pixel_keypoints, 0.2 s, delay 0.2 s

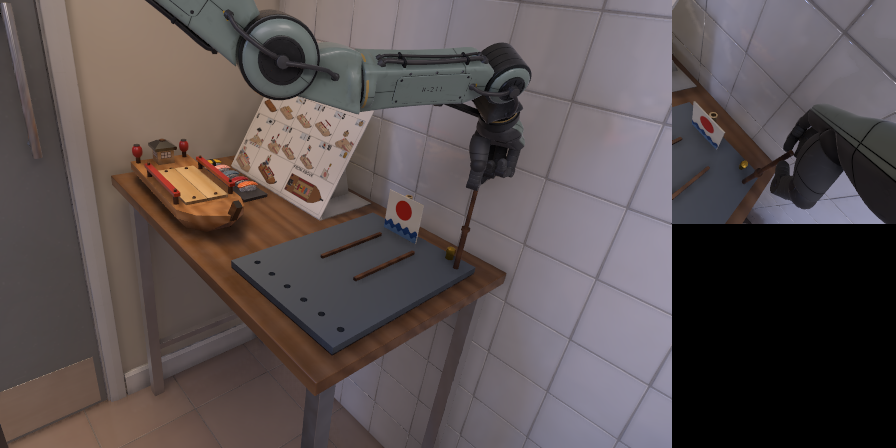R 281 -72 901, -10 88 46, 57 -33 75, 9, tips 22 36 128, 24 76 130, 8 52 90, -13 49 79. Base. Camera 1372, 10 -88 -46

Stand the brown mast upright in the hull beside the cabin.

R656355500639446503643442498t500504500i500495500m501500500r500500499 B500500500
